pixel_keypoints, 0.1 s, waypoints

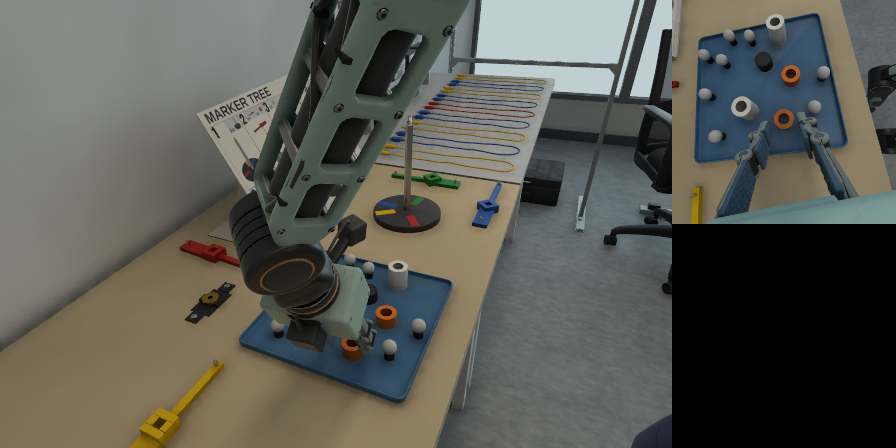R 14 151 598, 22 49 84, 94 13 -32, 40. Base. Camera 491, -5 -86 -51

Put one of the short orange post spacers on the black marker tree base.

R492628526492664521533677523 B500500500
